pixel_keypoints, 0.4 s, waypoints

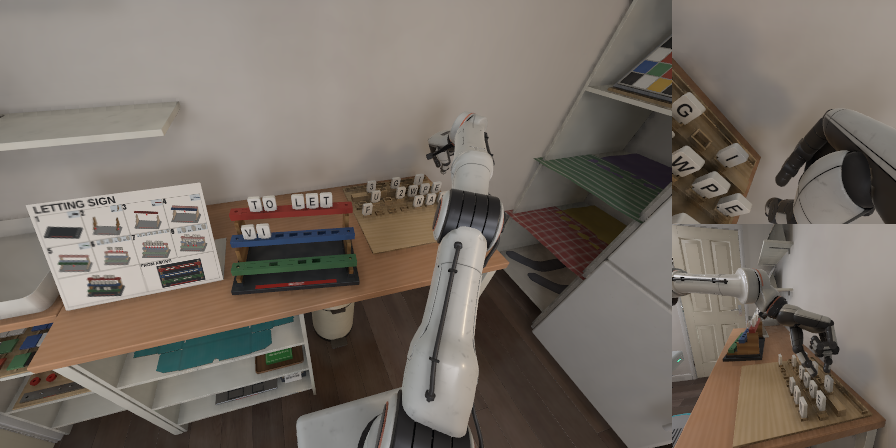R 412 -226 1037, 33 53 78, -23 -76 61, 6, tips 21 47 177, 22 87 179, 9 62 105, -14 57 94, -31 55 85. Base. Camera 678, 0 -75 -66

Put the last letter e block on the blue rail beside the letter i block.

R600396539604432533599423539t501500501i499500499m500500500r500501499l500500499 B500500500
